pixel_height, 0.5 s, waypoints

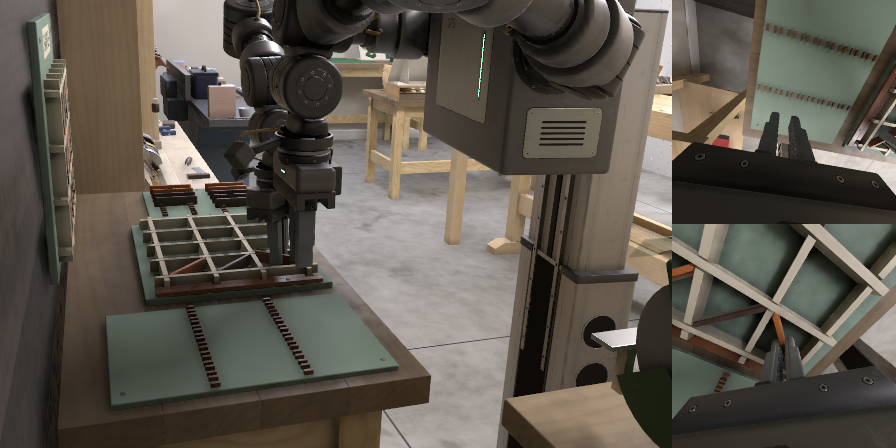R -81 408 1104, 5 100 -3, 44 0 90, 6. L -32 302 825, 0 100 0, -33 0 95, 15. Camera 437, 1 30 95, 100 -4 0

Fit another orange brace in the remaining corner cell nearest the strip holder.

R278260020502500505494 L300253135
